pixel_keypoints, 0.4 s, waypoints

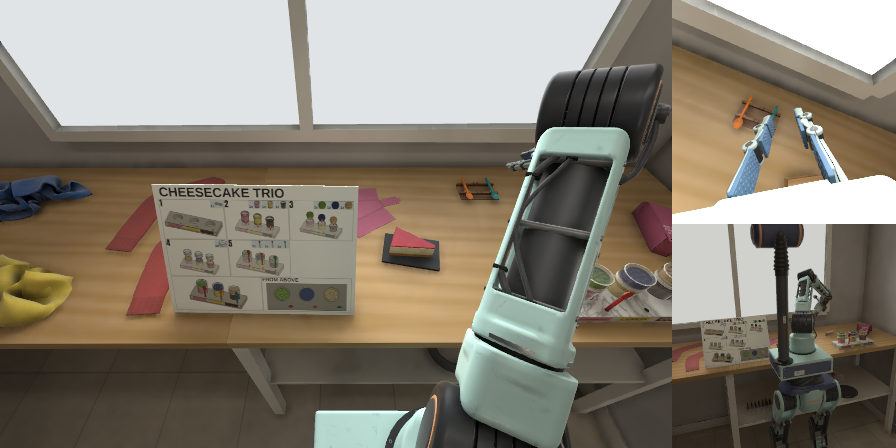R 511 -173 853, -1 -5 100, 80 -60 -2, 38. Base. Camera 1534, 0 -67 -74

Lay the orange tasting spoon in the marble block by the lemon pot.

R671391560638405552657400553 B500500500
